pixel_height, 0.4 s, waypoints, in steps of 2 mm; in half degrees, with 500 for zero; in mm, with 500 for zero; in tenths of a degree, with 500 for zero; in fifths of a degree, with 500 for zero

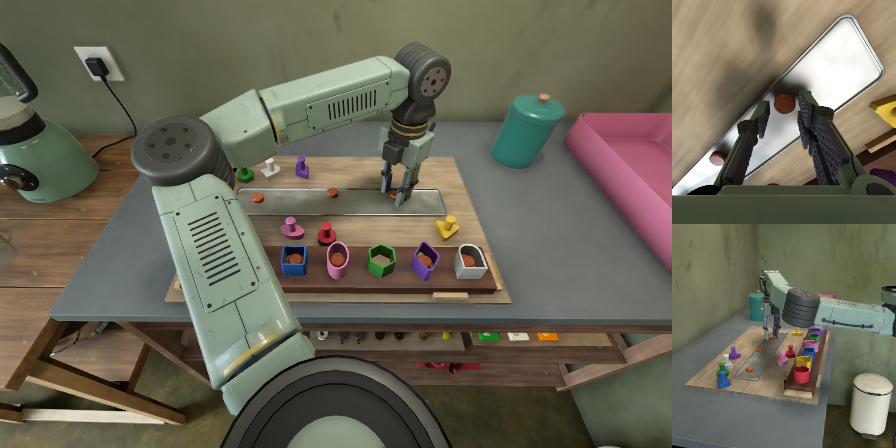R 128 441 469, 0 100 0, 70 0 -71, 34. Base. Head 0 50. Camera 1297, 0 76 65, 100 0 0

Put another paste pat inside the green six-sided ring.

R394189428500500500491 B500500500
